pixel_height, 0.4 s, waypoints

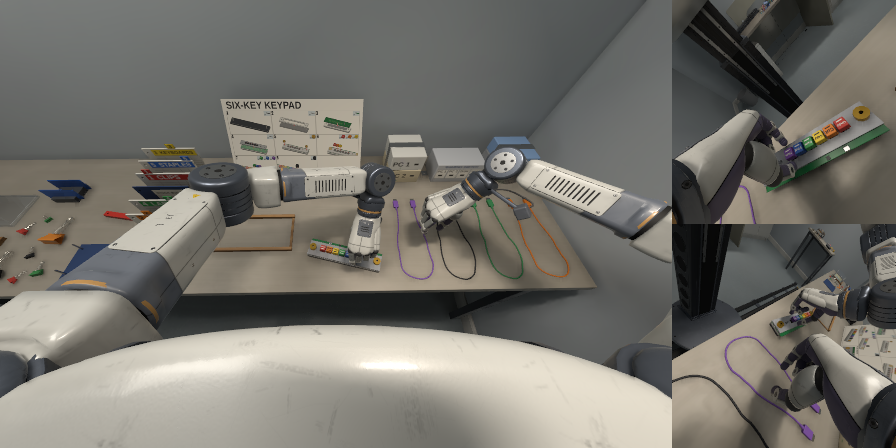R 269 537 318, 0 100 0, -97 0 -26, 16, tips 14 25 124, 15 69 125, 6 44 74, -10 40 66, -22 39 59. L 55 581 264, 0 100 0, 22 0 98, 16, tips 15 -25 124, 15 -69 125, 7 -43 70, -10 -40 63, -21 -39 59. Base. Head 0 58. Camera 629, 0 85 53, 100 0 0

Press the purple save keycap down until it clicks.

R431228092500500500501t500499500i500500500m500500500r500500500l501500498 L356245058500500500501t500500500i500501500m500500503r500500503l500500501 B500500500 E504499
